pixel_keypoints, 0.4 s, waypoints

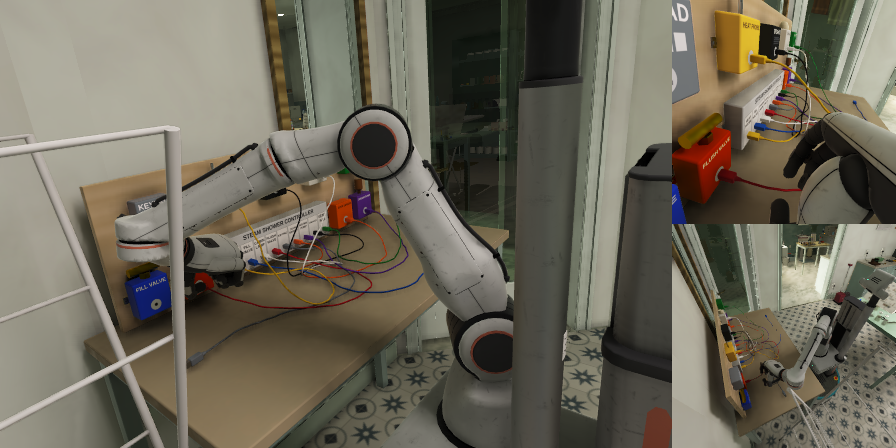R -283 141 968, -15 73 67, 67 -42 61, 16, tips 24 40 154, 25 94 156, 9 61 105, -14 58 94, -30 56 85. Base. Camera 485, -10 -95 -30

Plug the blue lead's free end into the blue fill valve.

R401533422397596431408586428t500501500i500500499m500500500r500500500l501500500 B500500500
